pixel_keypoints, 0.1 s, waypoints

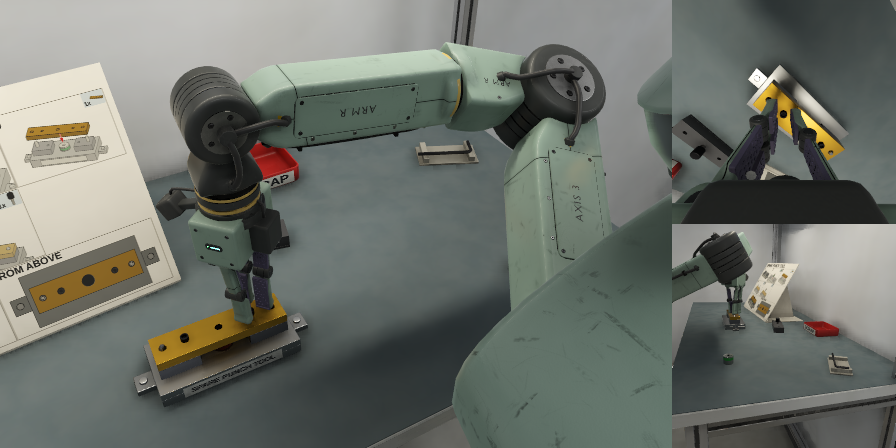R -102 90 699, 3 76 64, -34 61 -71, 16. Base. Camera 587, -2 -77 -64

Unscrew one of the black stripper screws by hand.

R398494501424601495400625506 B500500500
